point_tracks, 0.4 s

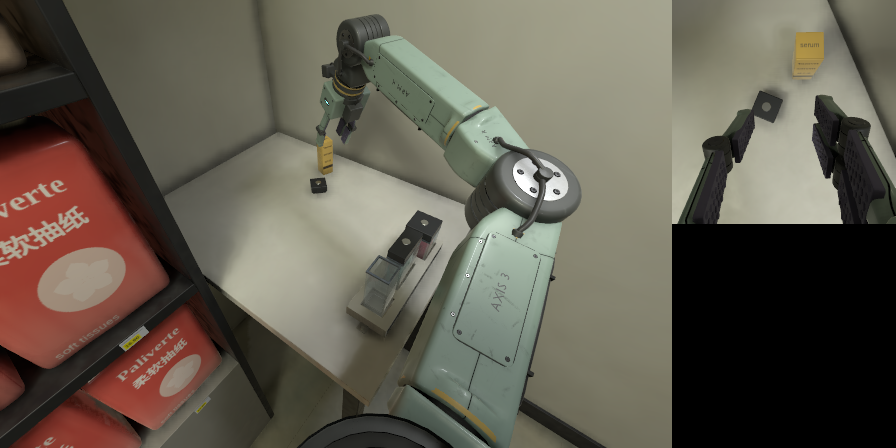R -9 -212 733, -22 40 89, 86 -36 37, 52. Base. Head 18 45. Camera 531, 0 -71 -70
0: (343.5, 96.5, 0.626)
1: (318.0, 138.6, 0.720)
2: (343.7, 131.2, 0.747)
base: (0.000, 0.000, 0.000)
head: (0.318, 0.777)

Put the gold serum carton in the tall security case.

0: (333.8, 87.7, 0.692)
1: (312.4, 126.9, 0.788)
2: (336.6, 120.5, 0.812)
head: (0.319, 0.776)
